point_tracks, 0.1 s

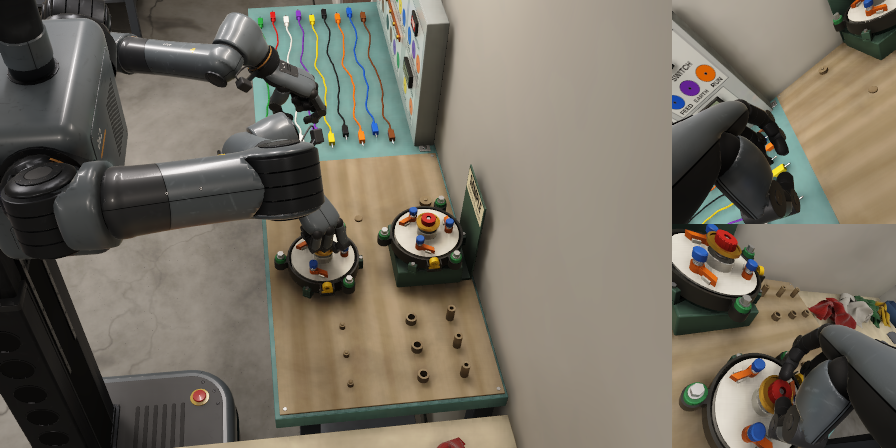R -24 38 1423, -1 68 74, 64 57 -52, 9, tips 17 28 108, 25 62 109, 6 45 64, -14 43 57. L -75 -207 1586, -1 68 74, -99 8 -8, 9, tips 17 -28 108, 25 -64 109, 6 -44 75, -13 -40 66. Base. Camera 1148, 1 -67 -74
0: (321.0, 197.3, 1.335)
1: (316.4, 239.3, 1.431)
2: (326.6, 248.7, 1.416)
3: (0.017, 0.028, 0.108)
4: (0.025, 0.062, 0.109)
5: (0.006, 0.045, 0.064)
6: (-0.014, 0.043, 0.057)
10: (295.8, 71.0, 1.497)
11: (290.4, 120.4, 1.585)
12: (304.7, 119.5, 1.587)
13: (0.017, -0.028, 0.108)
14: (0.025, -0.064, 0.109)
15: (0.006, -0.044, 0.075)
16: (-0.013, -0.040, 0.066)
base: (0.000, 0.000, 0.000)

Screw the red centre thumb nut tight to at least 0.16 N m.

0: (319.9, 197.3, 1.338)
1: (317.5, 240.3, 1.432)
2: (323.3, 247.4, 1.421)
3: (0.019, 0.038, 0.103)
4: (0.024, 0.052, 0.103)
5: (0.006, 0.045, 0.065)
6: (-0.013, 0.043, 0.057)
10: (295.8, 71.1, 1.497)
11: (290.4, 120.5, 1.584)
12: (304.6, 119.5, 1.587)
14: (0.026, -0.064, 0.109)
